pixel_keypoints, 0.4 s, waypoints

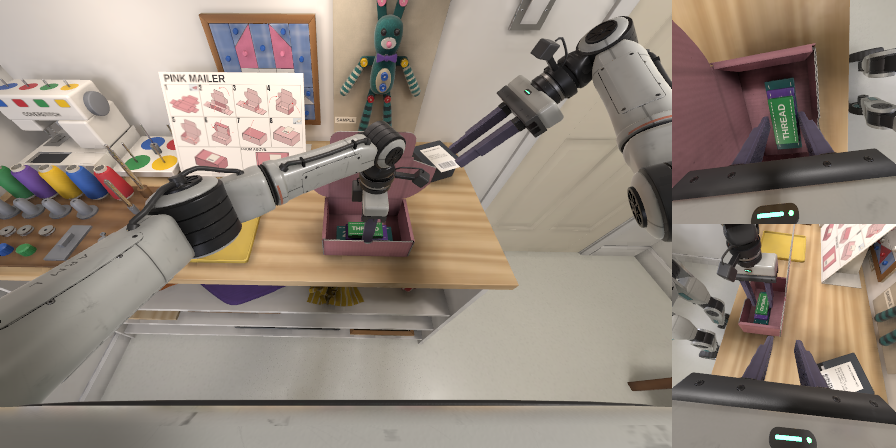R 282 -160 556, -61 49 62, 3 -77 64, 40. L 79 9 628, 0 55 83, -3 83 -55, 53. Base. Head 0 52. Camera 550, 0 -61 -79

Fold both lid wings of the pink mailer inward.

R677335500 L524415374520490394520457394 B500500500
